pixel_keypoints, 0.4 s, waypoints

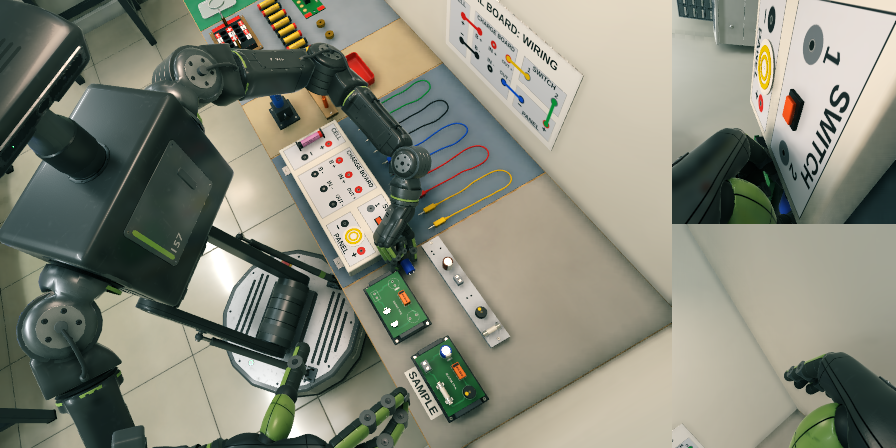R 11 157 454, 52 -61 60, 84 28 -46, 96, tips 15 -12 123, 21 106 124, 4 106 125, -13 107 122, -28 104 102. L 153 81 972, 48 81 34, 86 -50 -2, 11, tips 15 -29 125, 15 -66 126, 7 -43 74, -10 -40 66, -22 -39 59. Camera 1749, -20 -41 -89

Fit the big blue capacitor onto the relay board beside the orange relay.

R440878500 L544489501572551502564557502t501491498i501510497m500500499r500500499l500500500
